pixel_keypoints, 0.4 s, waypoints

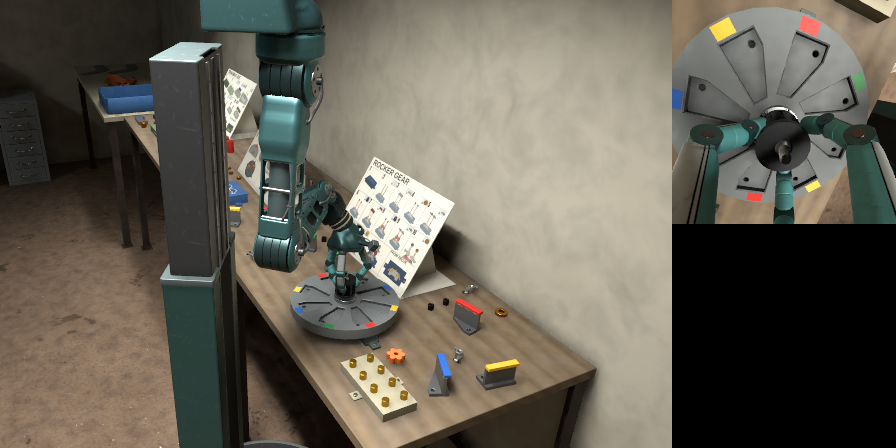R 24 153 1521, -2 97 23, -96 5 -28, 38, tips 0 -27 151, 25 14 151, -23 13 151. Base. Camera 878, 3 -90 -42

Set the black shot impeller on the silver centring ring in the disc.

R509524501516590500501591503t501505499i482496494m515497494 B500500500
